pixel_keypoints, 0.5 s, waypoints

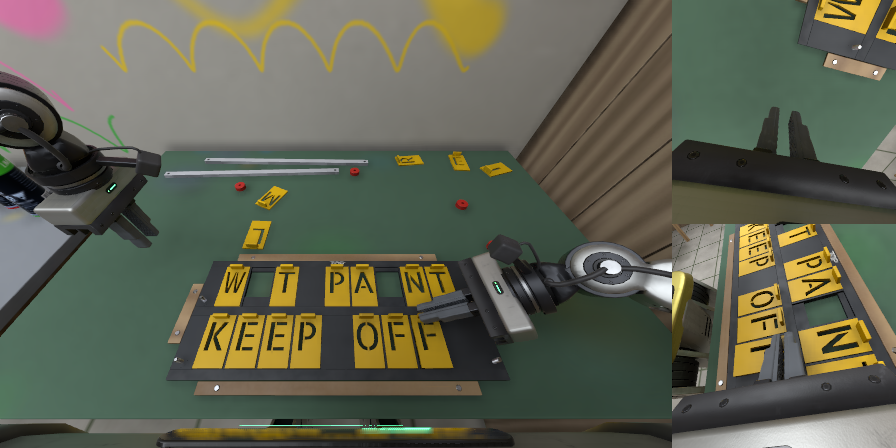R 147 143 361, -79 42 45, 0 -73 68, 4. L -328 20 385, 0 65 76, 0 76 -65, 14. Base. Head 0 50. Camera 396, 0 -65 -76

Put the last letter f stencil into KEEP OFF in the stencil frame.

R675607519593648500587617515 L250433502304528501315505501 B499500500
